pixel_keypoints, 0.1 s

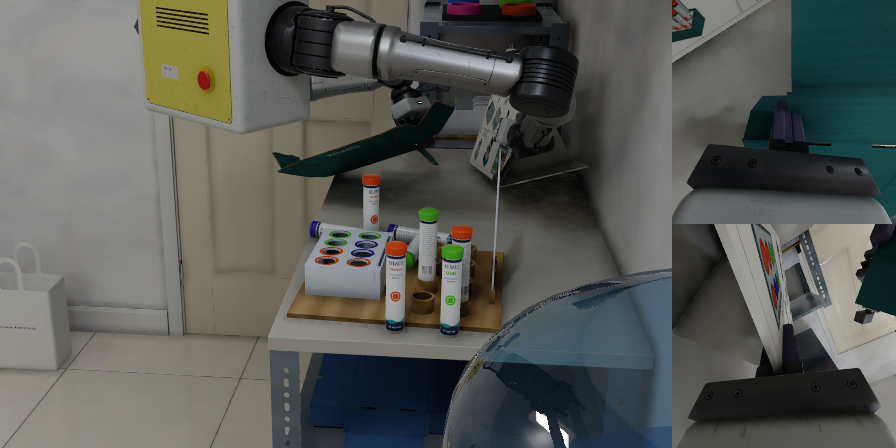R 384 -194 2027, -3 -13 99, -96 -28 -7, 3. L 207 -190 2159, 38 92 -11, -61 16 -77, 0. Base. Camera 1528, 0 -94 -34

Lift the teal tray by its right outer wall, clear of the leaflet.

R688380495679375495672372495 L568307500586377500590376500 B500500500
